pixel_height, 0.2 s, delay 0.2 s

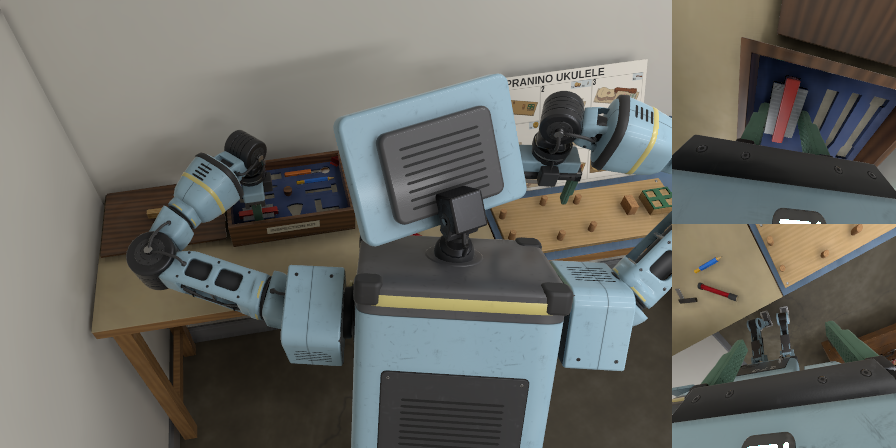R 373 911 781, 0 100 0, 100 0 -8, 110. L -226 1117 930, 0 100 0, -16 0 99, 41. Base. Camera 1183, -2 79 62, 100 3 0

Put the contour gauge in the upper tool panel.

R533195272 L257210064500500500495 B500500500
